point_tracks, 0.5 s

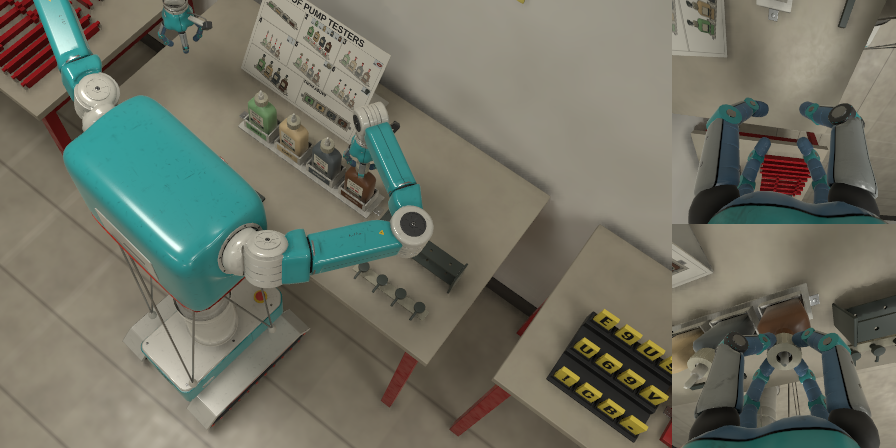R 70 -153 1863, -5 42 91, -17 89 -42, 29, tips 0 -21 123, 21 0 122, 0 22 123, -22 0 122. L -399 -481 1882, -6 43 90, 29 87 -39, 50, tips 0 31 123, 31 0 123, 0 -32 123, -32 0 123. Base. Camera 1796, 4 -42 -91
0: (366.3, 139.3, 1.754)
1: (363.5, 155.6, 1.874)
2: (360.5, 172.0, 1.853)
3: (0.000, -0.021, 0.123)
4: (0.021, 0.000, 0.122)
5: (0.000, 0.022, 0.123)
6: (-0.022, 0.000, 0.122)
10: (175.5, 6.9, 1.774)
11: (185.0, 49.3, 1.869)
12: (179.4, 28.7, 1.896)
13: (0.000, 0.031, 0.123)
14: (0.031, 0.000, 0.123)
15: (0.000, -0.032, 0.123)
16: (-0.032, 0.000, 0.123)
base: (0.000, 0.000, 0.000)

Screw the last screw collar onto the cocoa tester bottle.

0: (365.8, 142.9, 1.766)
1: (367.3, 163.6, 1.880)
2: (356.4, 169.8, 1.871)
3: (0.000, -0.007, 0.116)
4: (0.001, 0.000, 0.112)
5: (0.000, 0.001, 0.113)
6: (-0.002, 0.000, 0.113)
10: (175.5, 6.9, 1.774)
11: (184.9, 49.3, 1.869)
12: (179.3, 28.7, 1.896)
13: (0.000, 0.032, 0.123)
15: (0.000, -0.031, 0.123)
